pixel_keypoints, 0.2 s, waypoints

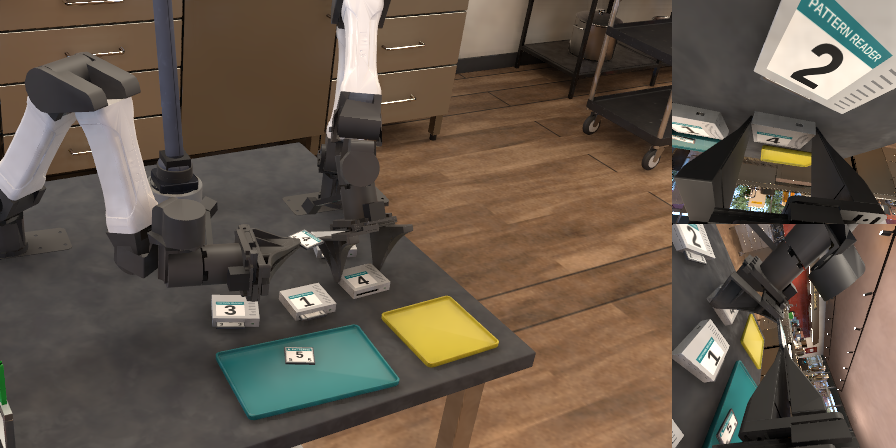R -65 29 1386, 95 -5 30, 11 -86 -50, 2. L 34 77 1539, 15 98 8, 85 -18 50, 75. Camera 857, 11 -85 -51

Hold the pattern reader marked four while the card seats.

R377534500455534499457520501 L508461499543560499495578500
